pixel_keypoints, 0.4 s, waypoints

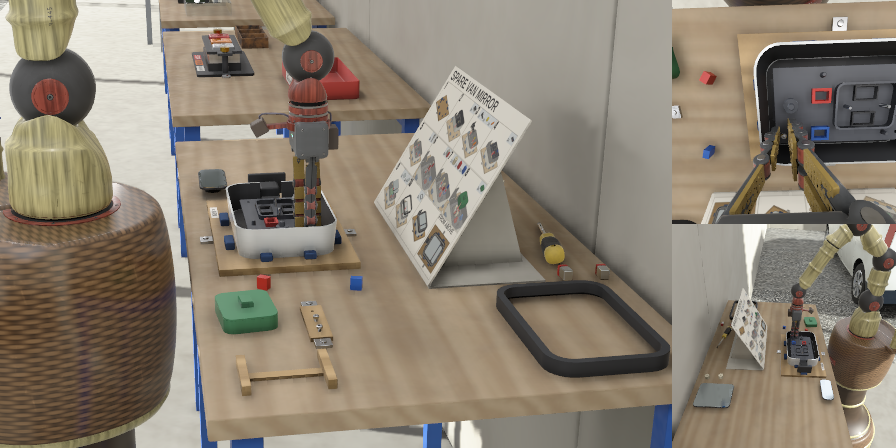R -45 -3 1806, 0 94 33, -18 -33 93, 13. Base. Camera 658, 1 -94 -33

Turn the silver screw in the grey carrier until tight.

R474394498485501502464496493 B500500500
